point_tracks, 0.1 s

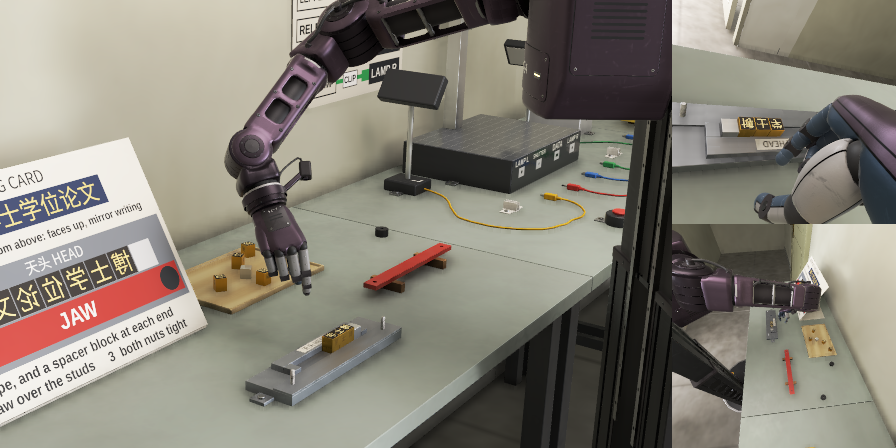R -50 85 1556, 21 90 38, 31 31 -90, 15, tips 13 20 104, 13 59 105, 6 37 62, -8 34 55, -17 33 50. Base. Camera 1448, 3 -95 -31
0: (281.9, 206.0, 1.510)
1: (297.1, 277.4, 1.572)
2: (304.1, 286.2, 1.540)
3: (0.013, 0.020, 0.104)
4: (0.013, 0.059, 0.105)
5: (0.006, 0.037, 0.062)
6: (-0.008, 0.034, 0.055)
7: (-0.017, 0.033, 0.050)
base: (0.000, 0.000, 0.000)

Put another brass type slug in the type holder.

0: (271.2, 193.7, 1.550)
1: (286.7, 266.6, 1.604)
2: (286.2, 275.0, 1.571)
7: (-0.018, 0.033, 0.050)
